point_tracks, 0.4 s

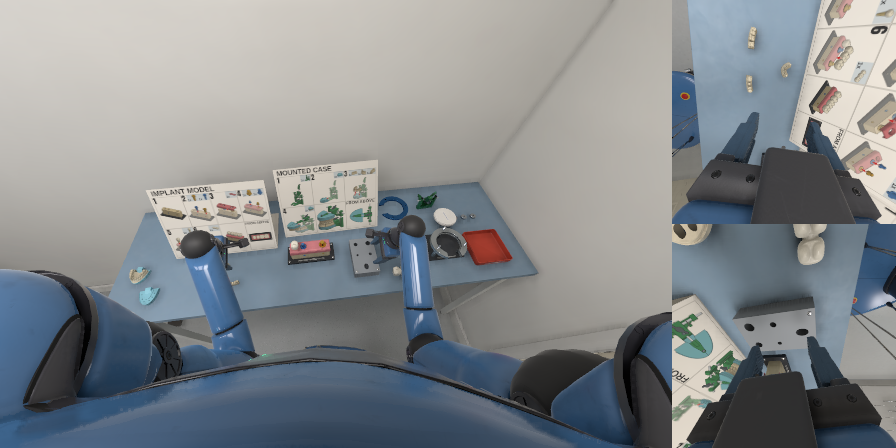R 151 104 834, -29 42 86, 7 91 -41, 64. L -376 113 773, -14 27 95, -11 -96 26, 69. Base. Camera 1717, 0 -56 -83
0: (392.0, 239.6, 0.731)
1: (373.8, 240.3, 0.851)
2: (377.1, 262.0, 0.816)
10: (213.2, 250.4, 0.659)
11: (226.4, 243.1, 0.785)
12: (226.0, 268.7, 0.762)
base: (0.000, 0.000, 0.000)

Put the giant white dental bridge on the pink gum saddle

0: (419.0, 244.7, 0.748)
1: (397.4, 247.9, 0.866)
2: (402.2, 268.2, 0.826)
10: (213.2, 250.3, 0.659)
11: (226.4, 243.1, 0.785)
12: (226.0, 268.7, 0.762)
